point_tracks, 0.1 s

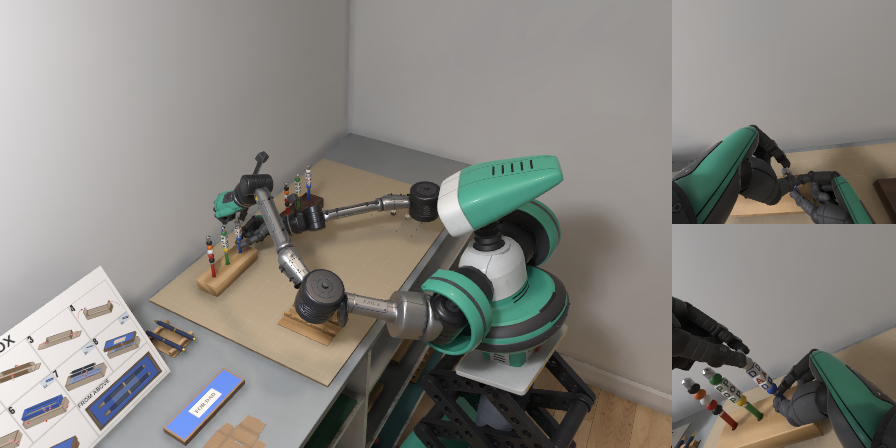R -270 52 1661, -71 64 -28, -65 -46 61, 0, tips 15 36 124, 16 55 125, 7 45 63, -10 43 56, -22 42 51. L -273 -21 1600, 9 51 85, 98 12 -18, 4, tips 15 -33 124, 16 -59 126, 7 -44 62, -10 -41 56, -22 -42 51. Base. Camera 1092, 1 -81 -58
0: (271.6, 214.2, 1.694)
1: (242.2, 242.8, 1.655)
2: (238.4, 239.4, 1.667)
3: (0.015, 0.036, 0.124)
4: (0.016, 0.055, 0.125)
5: (0.007, 0.045, 0.063)
6: (-0.010, 0.043, 0.056)
7: (-0.022, 0.042, 0.051)
10: (224.6, 190.9, 1.498)
11: (239.8, 215.9, 1.598)
12: (231.7, 214.9, 1.602)
13: (0.015, -0.033, 0.124)
14: (0.016, -0.059, 0.126)
15: (0.007, -0.044, 0.062)
16: (-0.010, -0.041, 0.056)
17: (-0.022, -0.042, 0.051)
base: (0.000, 0.000, 0.000)

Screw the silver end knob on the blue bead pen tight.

0: (271.7, 214.1, 1.695)
1: (242.3, 242.6, 1.655)
2: (238.4, 239.3, 1.667)
3: (0.018, 0.053, 0.118)
4: (0.019, 0.039, 0.118)
7: (-0.021, 0.042, 0.051)
10: (234.1, 190.6, 1.499)
11: (241.4, 214.6, 1.604)
12: (231.3, 216.1, 1.598)
13: (0.014, -0.030, 0.124)
14: (0.015, -0.064, 0.126)
15: (0.007, -0.042, 0.065)
16: (-0.010, -0.040, 0.058)
17: (-0.022, -0.040, 0.053)
